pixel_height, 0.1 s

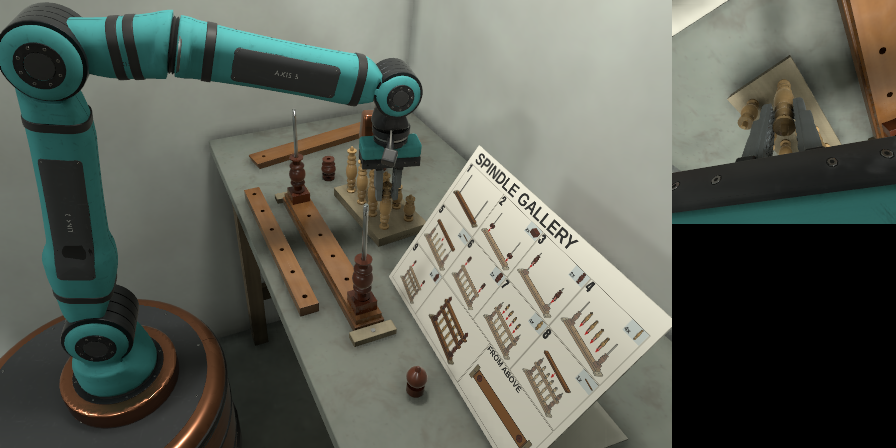R 101 610 885, 0 100 0, -99 0 -12, 21. Camera 718, 0 61 79, 100 0 0

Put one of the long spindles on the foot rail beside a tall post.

R386187120500500500479
